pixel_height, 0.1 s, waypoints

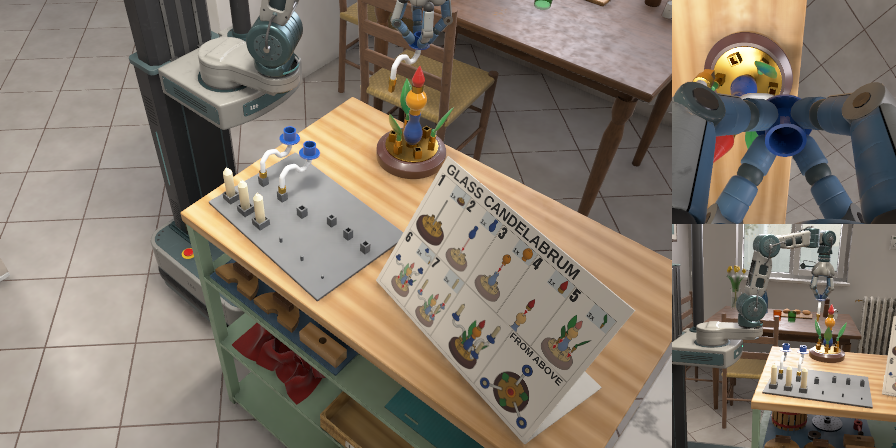R 186 761 1309, 0 100 0, 99 0 11, 21, tips 0 -20 155, 21 0 156, 0 21 156, -20 0 155. Base. Camera 1042, 0 72 69, 100 0 0

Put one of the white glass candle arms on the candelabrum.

R431032282500498500486t500524485i459500469m500459469r538500471 B500500500
